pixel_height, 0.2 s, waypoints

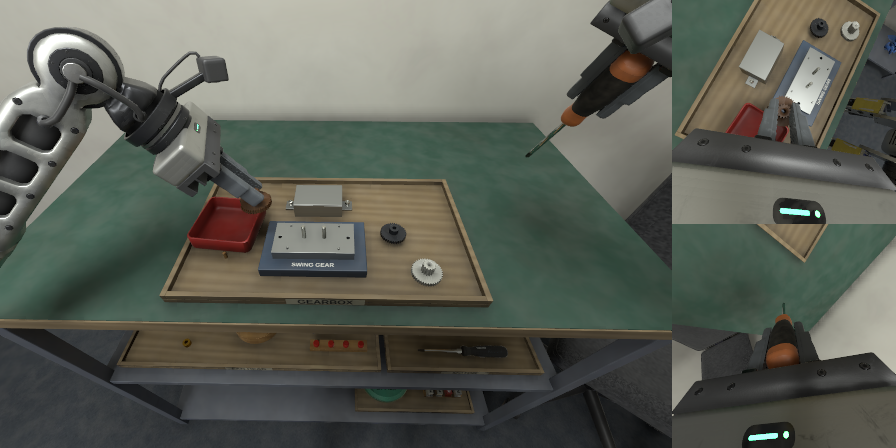R 299 138 336, 9 87 49, -69 -30 66, 29. L -119 264 318, 55 82 15, 26 0 -97, 17. Base. Head 3 46. Camera 377, 0 72 69, 100 0 0

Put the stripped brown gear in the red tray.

R596095239500500500490 L223188101500478500483 B500500500
